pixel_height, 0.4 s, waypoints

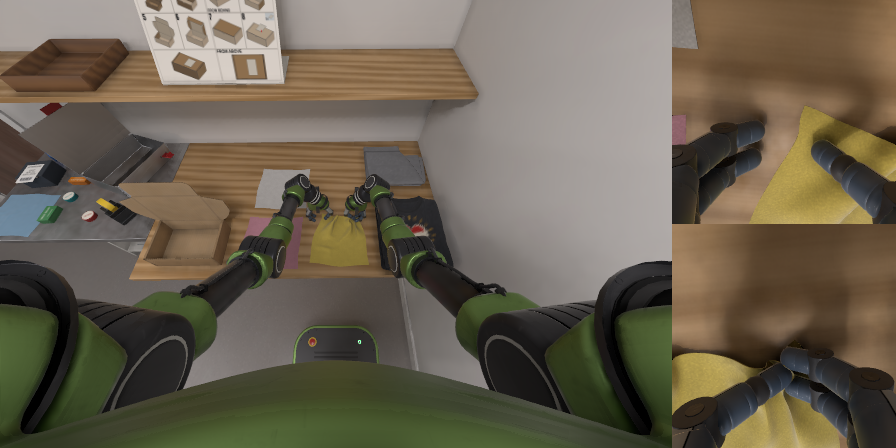R 86 881 536, 2 100 0, 100 -2 1, 0, tips 0 -3 141, 12 6 144, -12 7 145. L -76 879 538, -2 100 1, 100 2 1, 35, tips 0 29 145, 12 -22 146, -12 -24 146. Base. Head 0 60. Camera 896, 0 87 50, 100 0 0

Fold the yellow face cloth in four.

R354217014500500500500t500512493i500487494m500487494 L317217014500500501515t500510501i500494500m500496500 B500500500 E499500
